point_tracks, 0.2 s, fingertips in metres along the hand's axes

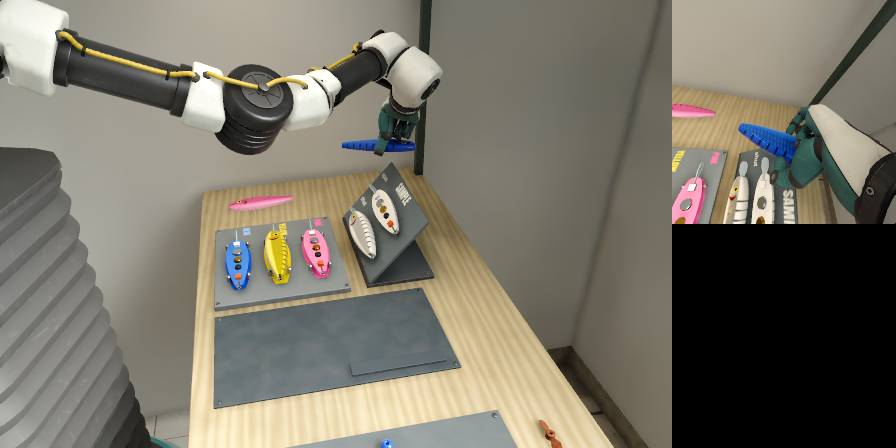R 87 -154 1120, -26 79 55, 17 -52 84, 23, tips 16 20 107, 16 73 108, 6 44 66, -10 42 59, -21 40 53. Base. Camera 646, -4 -85 -53
0: (396.7, 93.6, 1.055)
1: (376.5, 152.2, 1.102)
2: (378.7, 143.6, 1.139)
3 thumb: (0.016, 0.020, 0.107)
4 index: (0.016, 0.073, 0.108)
5 middle: (0.006, 0.044, 0.066)
6 ring: (-0.010, 0.042, 0.059)
7 little: (-0.021, 0.040, 0.053)
base: (0.000, 0.000, 0.000)

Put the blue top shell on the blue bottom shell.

0: (396.1, 93.8, 1.052)
1: (376.0, 152.1, 1.101)
2: (378.0, 144.2, 1.135)
3 thumb: (0.016, 0.022, 0.106)
4 index: (0.017, 0.069, 0.107)
6 ring: (-0.010, 0.042, 0.058)
7 little: (-0.021, 0.041, 0.053)
base: (0.001, 0.030, 0.070)
